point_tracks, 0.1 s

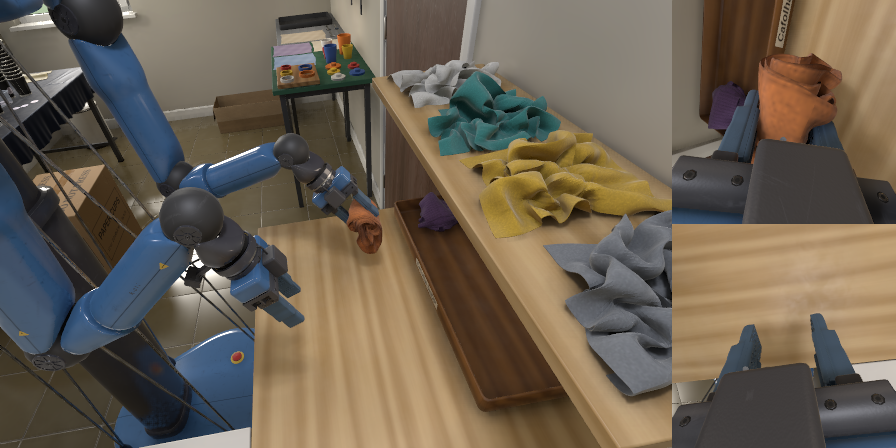R -72 130 596, 48 62 62, 17 62 -76, 50. L 67 -14 839, 72 61 33, -70 63 35, 44. Base. Camera 668, -8 -76 -65
0: (243.8, 261.8, 0.522)
1: (289.0, 286.4, 0.623)
2: (292.5, 320.3, 0.570)
10: (326.1, 182.9, 0.800)
11: (354.0, 225.6, 0.851)
12: (374.2, 207.9, 0.828)
base: (0.000, 0.000, 0.000)

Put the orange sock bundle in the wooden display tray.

0: (246.2, 262.0, 0.523)
1: (290.7, 286.7, 0.624)
2: (294.4, 320.5, 0.570)
10: (327.5, 183.2, 0.801)
11: (355.1, 225.9, 0.852)
12: (375.4, 208.3, 0.830)
base: (0.022, 0.000, 0.007)
